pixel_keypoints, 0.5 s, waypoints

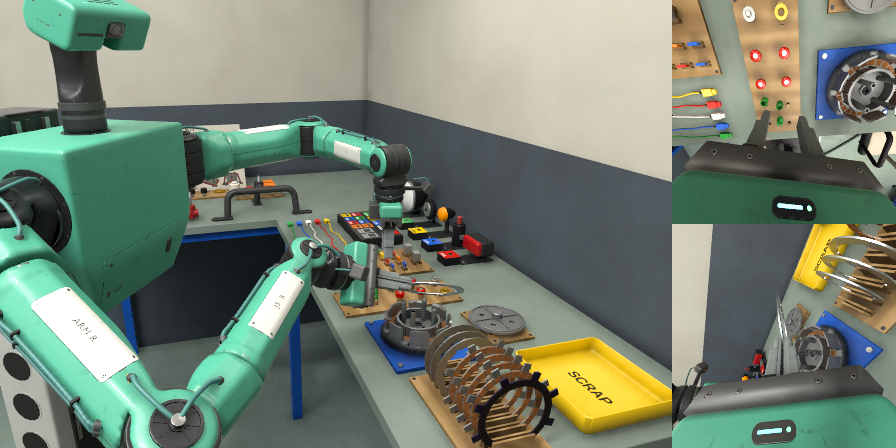R 127 112 951, 89 21 40, -9 95 -30, 2. L 120 59 1181, 0 95 33, 1 33 -95, 40. Base. Camera 585, 0 -95 -33

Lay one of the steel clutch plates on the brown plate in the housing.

R500586565556589549555601559 L552462500 B500500500
